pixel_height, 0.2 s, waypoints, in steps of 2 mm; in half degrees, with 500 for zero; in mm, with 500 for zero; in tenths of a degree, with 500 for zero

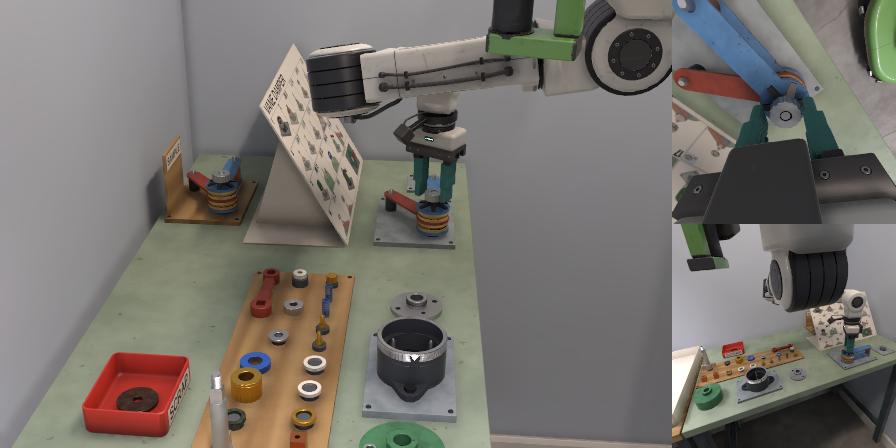R 176 648 1478, 0 100 0, 81 0 -58, 41. Base. Camera 1603, 0 44 90, 100 0 0

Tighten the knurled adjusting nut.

R433190477500439500500 B500500500
